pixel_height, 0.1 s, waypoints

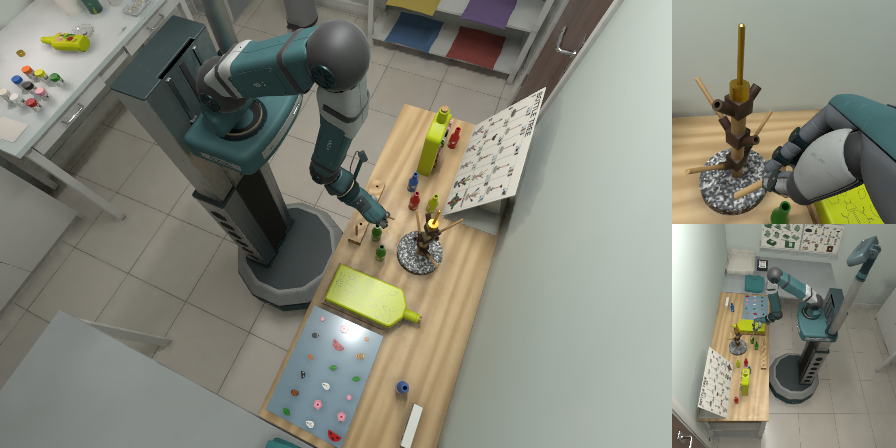R 86 917 430, 43 87 23, 48 0 -88, 0, tips 15 38 125, 21 50 125, 4 53 126. Base. Camera 1163, -5 91 40, 100 6 0

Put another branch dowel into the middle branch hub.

R386220250506515492500t500503500i500499500m500497499 B500500500
